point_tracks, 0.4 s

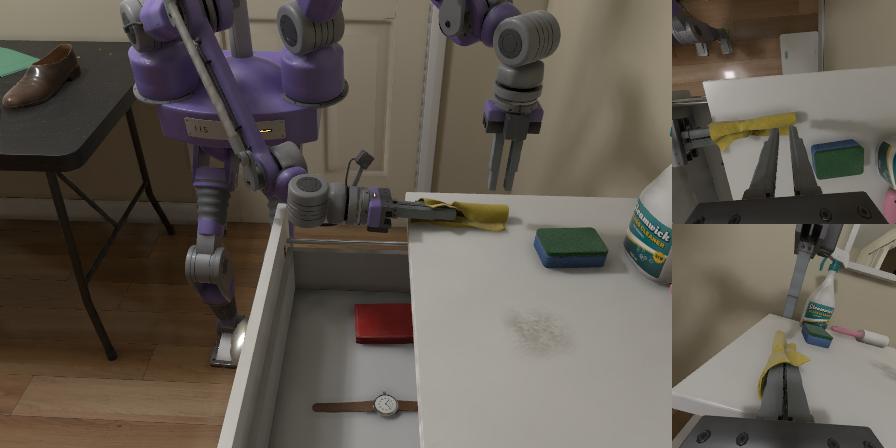R 189 -19 1013, 100 8 5, 1 44 -90, 2. L 271 -69 985, 0 81 58, 100 2 -4, 14. Camera 797, -1 -81 -58
0: (376.6, 205.9, 1.006)
1: (445.6, 209.1, 1.023)
2: (447.9, 214.6, 1.003)
10: (511.6, 114.3, 0.915)
11: (509.8, 181.4, 0.984)
12: (489.1, 181.0, 0.986)

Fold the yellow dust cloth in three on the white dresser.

0: (376.5, 205.5, 1.006)
1: (445.6, 209.2, 1.022)
2: (447.9, 214.1, 1.003)
10: (511.4, 114.7, 0.916)
11: (509.6, 181.7, 0.985)
12: (488.9, 181.3, 0.986)
